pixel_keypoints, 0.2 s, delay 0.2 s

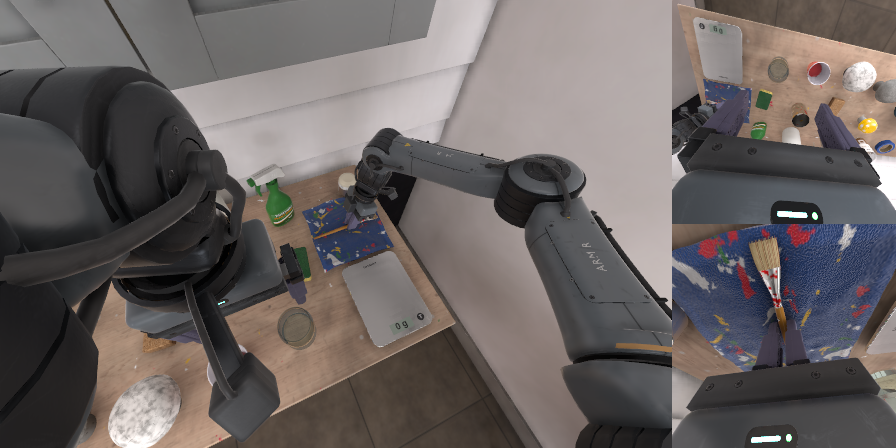R 47 -4 781, -24 60 76, 40 78 -49, 11. L -92 92 272, 0 53 85, -92 33 -21, 94. Camera 1563, 0 -53 -85

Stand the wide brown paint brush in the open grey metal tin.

R526456492513491490515499495 L359566517358661508459595513
